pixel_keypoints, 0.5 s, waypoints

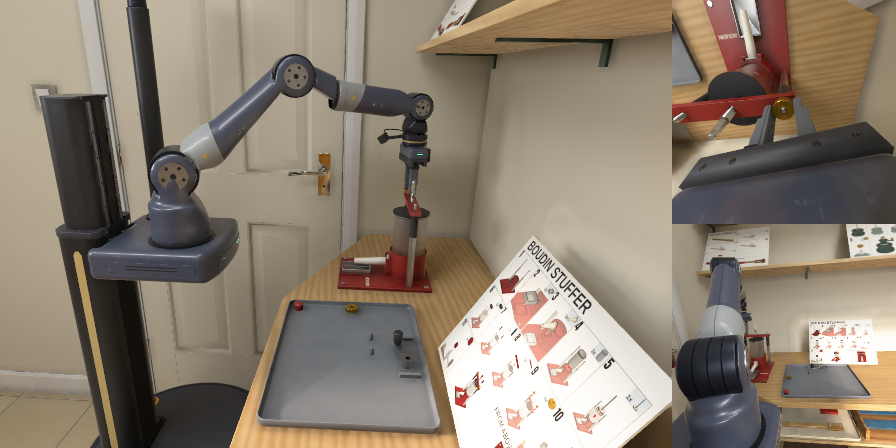R 209 -100 1221, -2 94 33, -13 -33 93, 28. Base. Camera 546, 2 -94 -33

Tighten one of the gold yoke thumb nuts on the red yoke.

R576382499570447514575445486 B500500500
